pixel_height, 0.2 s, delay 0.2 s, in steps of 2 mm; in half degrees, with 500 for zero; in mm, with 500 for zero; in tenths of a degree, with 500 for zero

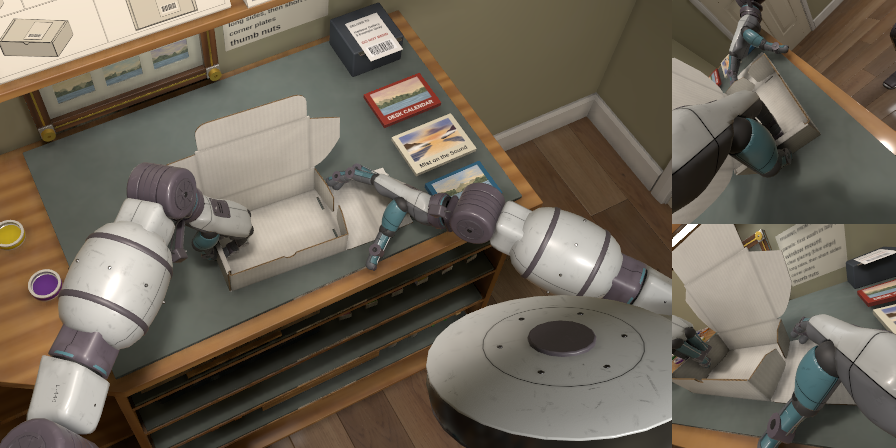R 66 1412 860, -76 58 -29, -38 -3 93, 119, tips 22 -37 138, 30 151 138, 6 151 139. L -172 1388 783, -22 98 2, -91 -20 -37, 0, tips 23 -48 150, 24 -73 153, 9 -56 79. Base. Camera 2261, 3 85 52, 100 -3 0

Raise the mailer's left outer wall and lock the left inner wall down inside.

R347225421496499499500t500500500i500500500m493500501 L215250438508500483500t503477492i505524490m500500500
